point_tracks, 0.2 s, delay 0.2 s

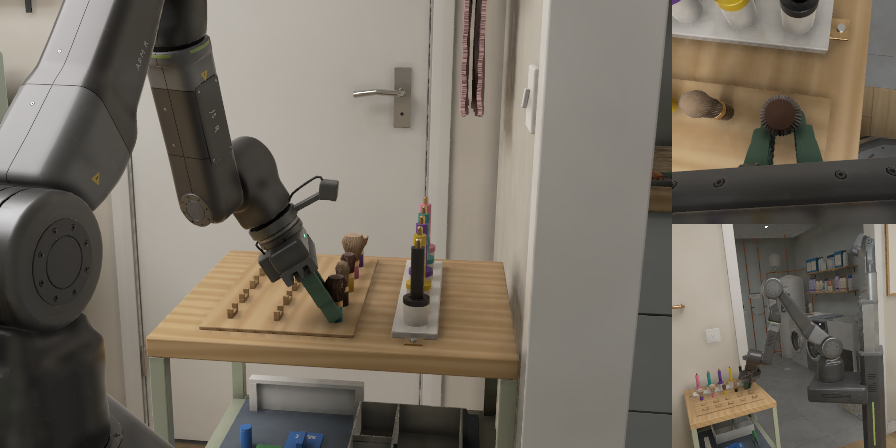R -7 115 1108, 52 81 25, 7 25 -97, 17. Base. Camera 416, 0 -97 -25
0: (282.3, 236.0, 1.078)
1: (329.2, 302.9, 1.126)
2: (330.9, 312.5, 1.090)
base: (0.000, 0.000, 0.000)

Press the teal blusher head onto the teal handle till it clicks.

0: (282.9, 213.4, 1.071)
1: (330.5, 283.5, 1.111)
2: (331.4, 288.5, 1.091)
